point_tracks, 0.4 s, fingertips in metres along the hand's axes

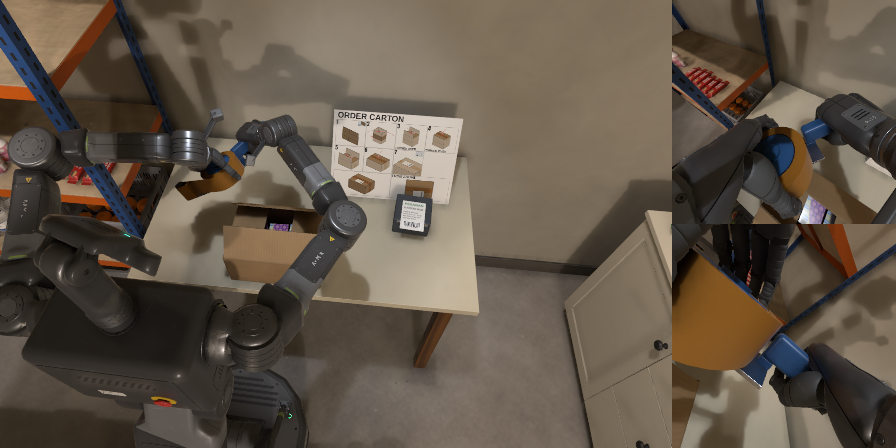R -248 -213 1313, -6 35 94, -82 -55 15, 0, tips 35 61 104, 20 35 72, 6 32 71, -9 30 70, -22 29 69. L -293 -151 1197, 50 36 79, 69 39 -61, 96, tips 9 5 123, 21 -120 114, 2 -119 119, -14 -116 116, -28 -113 96. Base. Camera 2047, 0 -57 -82
0: (246.0, 128.9, 1.201)
1: (254.0, 152.7, 1.311)
2: (248.6, 149.2, 1.314)
3 thumb: (0.035, 0.061, 0.104)
4 index: (0.020, 0.035, 0.072)
5 middle: (0.006, 0.032, 0.071)
6 ring: (-0.009, 0.030, 0.070)
7 little: (-0.022, 0.029, 0.069)
10: (193.2, 145.1, 1.102)
11: (238.4, 174.2, 1.162)
12: (215.3, 160.6, 1.233)
13 thumb: (0.009, 0.005, 0.123)
14 index: (0.021, -0.120, 0.114)
15 middle: (0.002, -0.119, 0.119)
16 ring: (-0.014, -0.116, 0.116)
17 little: (-0.028, -0.113, 0.096)
base: (0.000, 0.000, 0.000)

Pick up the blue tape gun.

0: (252.4, 129.5, 1.186)
1: (260.1, 152.2, 1.299)
2: (254.5, 148.7, 1.302)
3 thumb: (0.034, 0.065, 0.102)
4 index: (0.021, 0.044, 0.052)
5 middle: (0.005, 0.044, 0.055)
6 ring: (-0.010, 0.039, 0.047)
7 little: (-0.021, 0.038, 0.044)
10: (186.7, 137.5, 1.082)
11: (231.1, 170.8, 1.138)
12: (211.3, 154.3, 1.212)
13 thumb: (0.008, 0.005, 0.123)
14 index: (0.021, -0.118, 0.116)
16 ring: (-0.013, -0.114, 0.118)
17 little: (-0.027, -0.112, 0.097)
